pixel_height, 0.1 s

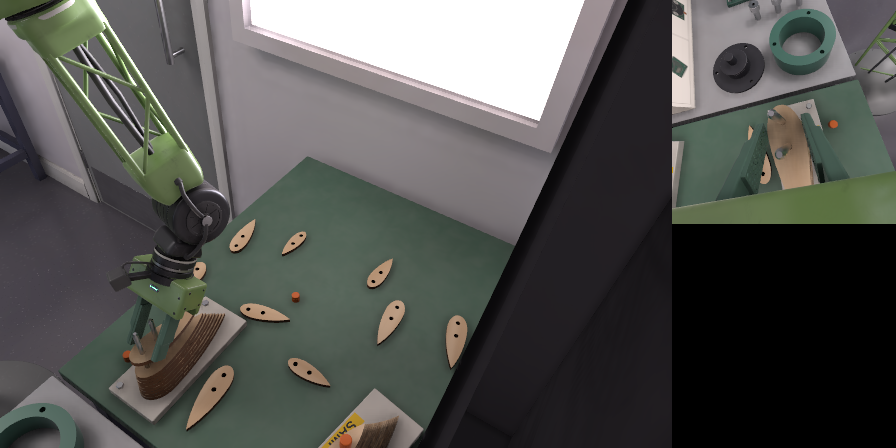R -265 711 433, -32 81 -49, -84 0 55, 43. Camera 827, 3 70 71, 100 -4 0

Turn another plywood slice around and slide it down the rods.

R146353105491499506497
